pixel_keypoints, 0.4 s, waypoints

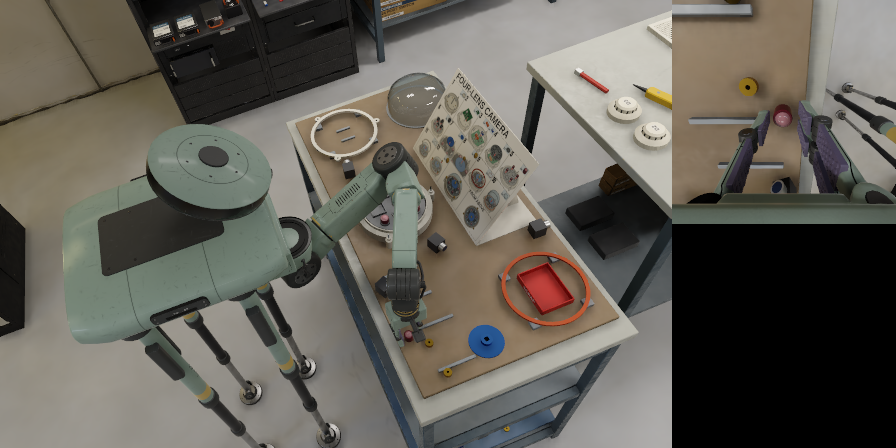R 180 273 1362, 14 59 80, -93 35 -9, 36. Base. Camera 1312, -14 -59 -80

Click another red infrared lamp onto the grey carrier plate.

R568628500576657499564664500 B500500500
